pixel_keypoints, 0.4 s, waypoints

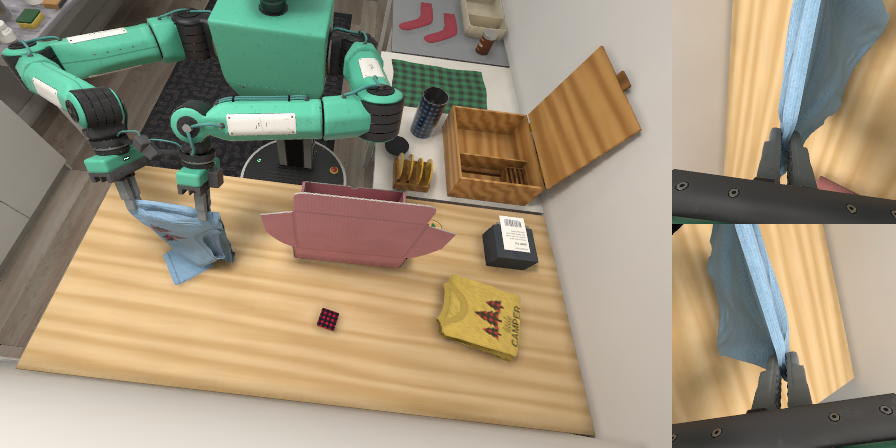R -462 -47 719, 4 87 50, -15 50 -85, 7. L -302 -23 722, -12 85 51, 6 -51 86, 7. Base. Camera 888, 7 -46 -89

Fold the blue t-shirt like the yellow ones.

R291390560312460550306466559 L371408559378474553374482555 B500500500
